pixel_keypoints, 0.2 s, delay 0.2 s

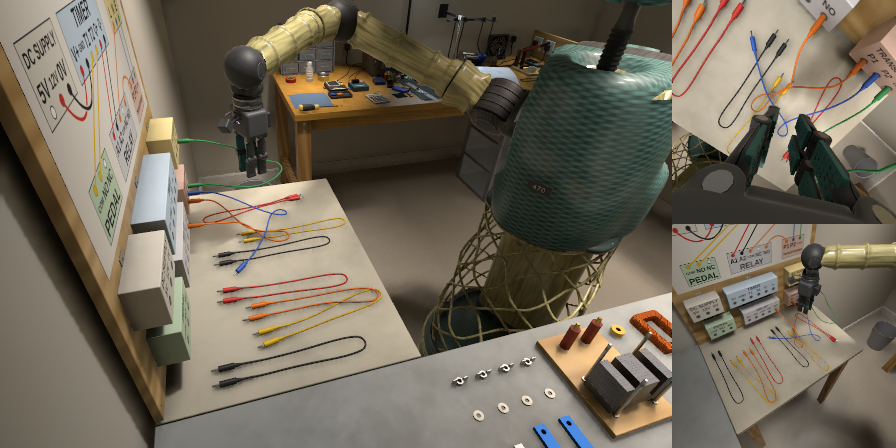R -205 -144 966, -6 80 60, -64 -49 59, 24. Base. Camera 676, 3 -80 -61

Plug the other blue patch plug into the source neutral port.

R421414488437490482413471495 B500500500
